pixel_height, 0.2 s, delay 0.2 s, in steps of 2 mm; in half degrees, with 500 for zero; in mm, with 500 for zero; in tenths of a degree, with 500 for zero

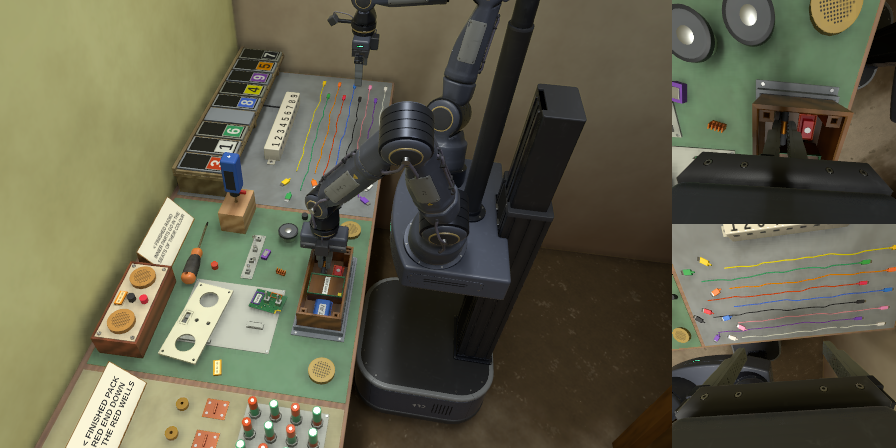R 87 798 1381, 0 100 0, 17 0 99, 110. L -12 1027 845, 0 100 1, 99 0 -15, 9. Base. Camera 1890, 1 72 69, 100 -2 0

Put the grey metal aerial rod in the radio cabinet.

R360070546 L323265425500500500491 B500500500
